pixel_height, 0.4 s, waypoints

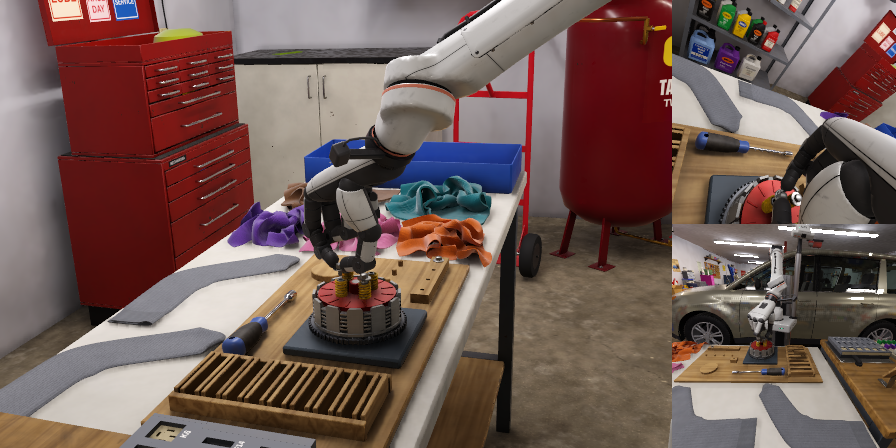R -8 384 991, 0 100 2, -63 -2 78, 3, tips 24 50 155, 25 83 156, 9 64 89, -15 60 80, -31 60 72. Base. Camera 506, -1 30 95, 100 4 0

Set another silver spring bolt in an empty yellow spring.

R341274114500501501497t501506498i501493497m500499500r500500500l501500500 B500500500
